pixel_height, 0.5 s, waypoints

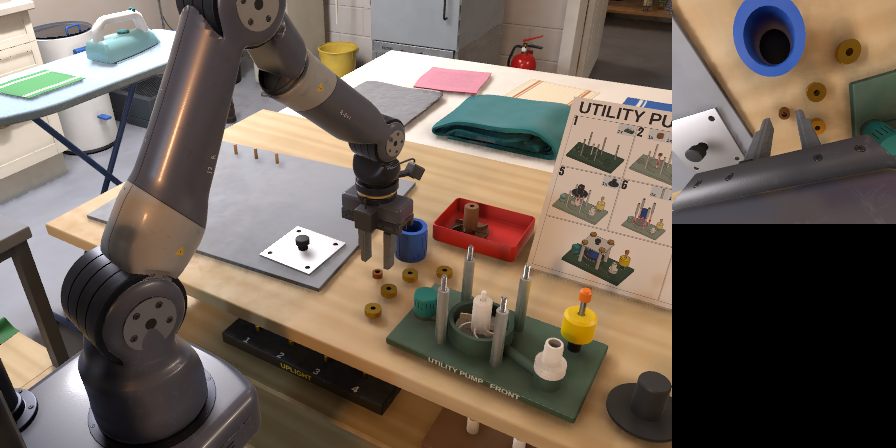R 48 610 870, 0 100 0, 82 0 -57, 34. Base. Camera 651, -2 53 85, 100 4 0

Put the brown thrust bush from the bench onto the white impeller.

R377270012500500500500 B500500500
